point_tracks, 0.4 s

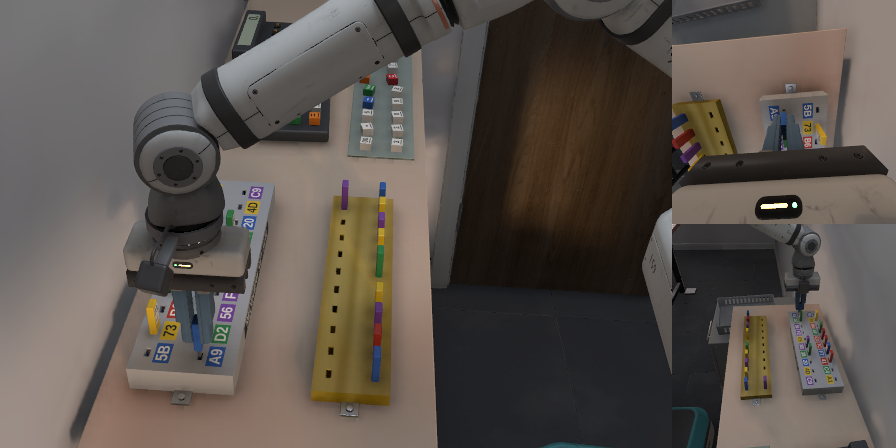R -142 107 824, -2 79 61, -100 -6 3, 7. Camera 636, 3 -79 -62
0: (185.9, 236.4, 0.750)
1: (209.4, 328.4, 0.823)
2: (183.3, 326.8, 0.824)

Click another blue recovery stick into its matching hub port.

0: (188.2, 254.7, 0.763)
1: (207.9, 343.4, 0.837)
2: (188.9, 342.3, 0.837)
